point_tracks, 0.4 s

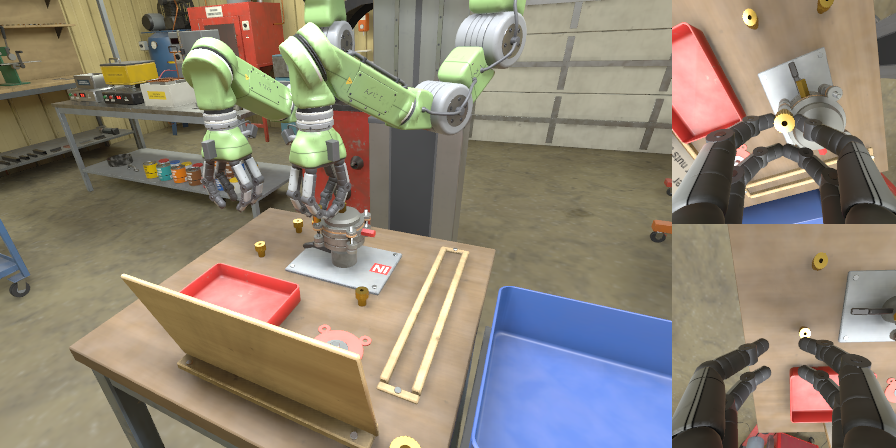R -204 -49 765, 5 88 47, 89 17 -42, 32, tips 18 -24 146, 18 24 147, -18 24 146, -18 -24 146. L -25 -24 673, 5 88 47, 75 -34 56, 16, tips 19 16 146, 18 -16 146, -18 -6 142, -18 5 142. Base. Camera 1251, -5 -88 -47
0: (224.3, 141.4, 0.709)
1: (225.9, 197.3, 0.776)
2: (245.7, 200.9, 0.754)
3: (0.018, -0.024, 0.146)
4: (0.018, 0.024, 0.147)
5: (-0.018, 0.024, 0.146)
6: (-0.018, -0.024, 0.146)
10: (316.0, 144.1, 0.617)
11: (328.7, 206.3, 0.683)
12: (313.4, 212.7, 0.663)
13: (0.019, 0.016, 0.146)
14: (0.018, -0.016, 0.146)
15: (-0.018, -0.006, 0.142)
16: (-0.018, 0.005, 0.142)
base: (0.000, 0.000, 0.000)

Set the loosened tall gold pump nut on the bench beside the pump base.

0: (224.5, 141.3, 0.709)
1: (225.9, 197.2, 0.776)
2: (245.9, 200.8, 0.754)
4: (0.018, 0.025, 0.146)
10: (316.9, 121.6, 0.601)
11: (327.1, 188.8, 0.663)
12: (317.2, 192.0, 0.652)
13: (0.019, 0.001, 0.139)
14: (0.018, 0.006, 0.136)
15: (-0.018, 0.005, 0.137)
16: (-0.018, -0.006, 0.137)
